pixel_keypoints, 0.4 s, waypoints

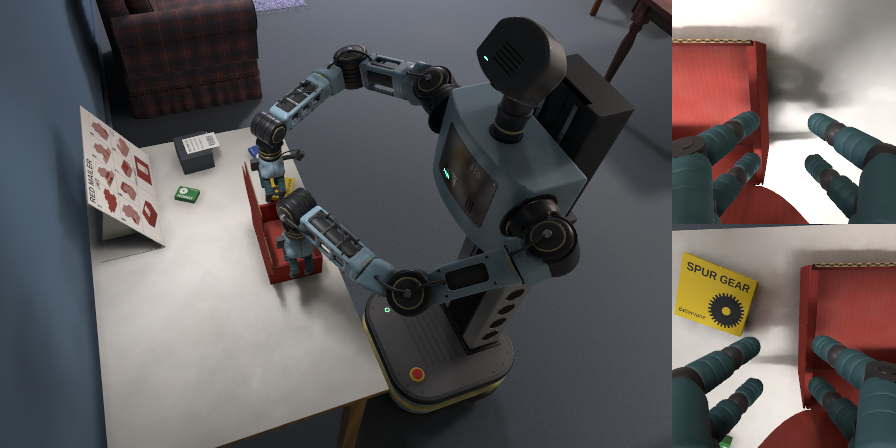R -177 -97 1458, -5 62 78, 31 76 -58, 38, tips 19 -25 131, 19 29 133, -19 28 132, -19 -25 131. L -97 99 1310, -5 61 79, 31 76 -57, 35, tips 18 25 131, 19 -26 133, -19 -27 133, -19 25 131. Base. Camera 1839, 5 -62 -79

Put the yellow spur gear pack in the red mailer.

R434397494433434493438453496t500500500i500496498m500497498r500500500 L460511494464566496458544493t500501499i500500499m500501498r500500500 B500500500
